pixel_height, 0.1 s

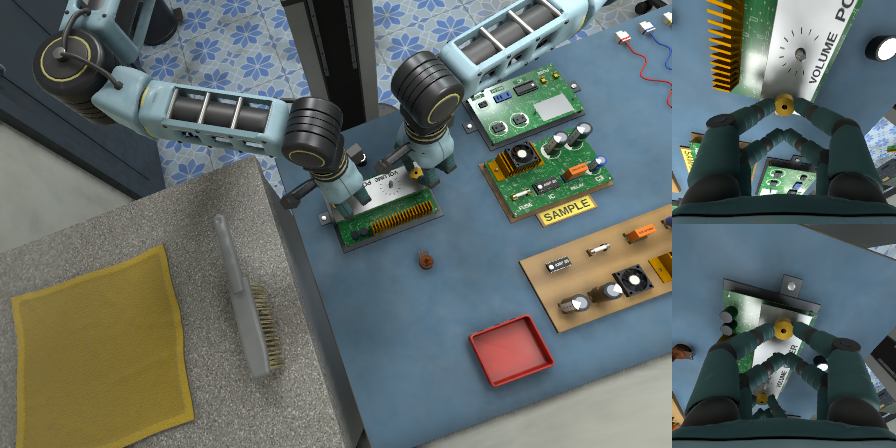R -71 606 265, 7 100 5, -57 0 82, 15, tips 18 -16 130, 19 15 131, -19 7 127, -19 -5 127. L 69 607 314, 7 100 5, -57 0 82, 15, tips 19 16 130, 19 -15 130, -19 -6 127, -19 6 127. Base. Camera 660, -14 93 33, 99 14 0

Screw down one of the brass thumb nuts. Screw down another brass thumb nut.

R347200054500569500485t500511496i500483493m500494497r500505498 L426170054500569500485t500490497i500516494m500505497r500495497 B500500500
